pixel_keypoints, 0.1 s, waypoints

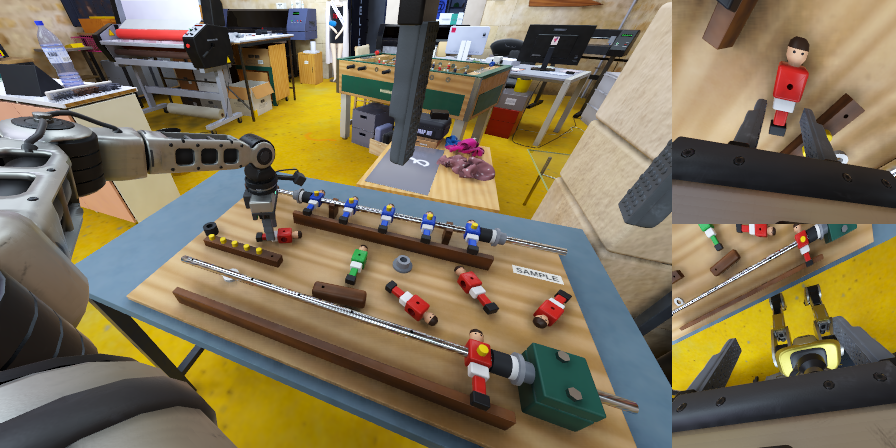R 96 -33 146, 0 78 63, 84 34 -42, 110. L -165 13 662, 0 78 63, 9 63 -77, 41. Base. Head 33 39. Camera 483, 0 -78 -63

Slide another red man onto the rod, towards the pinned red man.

R849052498 L428457522435527520437504519 B500500499 E500499
